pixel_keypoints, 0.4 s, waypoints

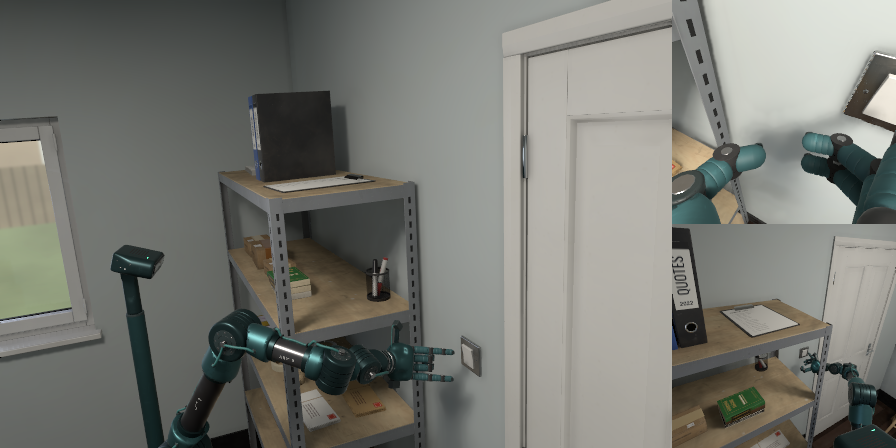R 242 384 1396, 72 14 68, 69 -4 -73, 30, tips 0 -25 128, 35 101 130, 12 23 131, -12 23 131, -35 103 129. Camera 1884, -7 -98 -20

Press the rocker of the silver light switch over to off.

R565703505585698503597702508t500499500i500501499m500499500r500500500l500499500
